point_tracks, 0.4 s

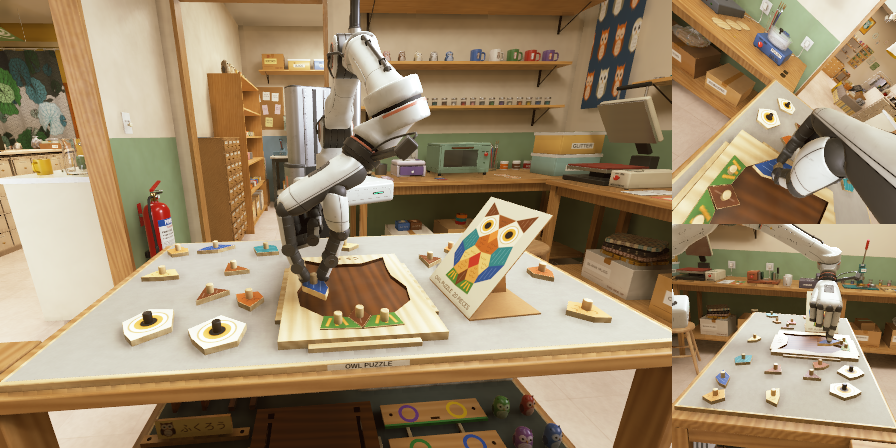R -39 77 518, 0 96 29, -100 3 -8, 0, tips 21 50 177, 23 80 178, 9 63 92, -15 60 82, -31 58 74. Base. Camera 1119, -1 -96 -27
0: (309.7, 198.7, 0.483)
1: (317.5, 269.2, 0.518)
2: (305.4, 269.7, 0.517)
3: (0.021, 0.050, 0.177)
4: (0.023, 0.080, 0.178)
5: (0.009, 0.063, 0.092)
6: (-0.015, 0.060, 0.082)
7: (-0.031, 0.058, 0.074)
base: (0.000, 0.000, 0.000)

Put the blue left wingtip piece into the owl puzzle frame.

0: (309.8, 206.1, 0.486)
1: (317.8, 276.1, 0.520)
2: (305.5, 276.7, 0.518)
3: (0.021, 0.058, 0.175)
4: (0.024, 0.073, 0.176)
6: (-0.014, 0.059, 0.082)
7: (-0.030, 0.058, 0.075)
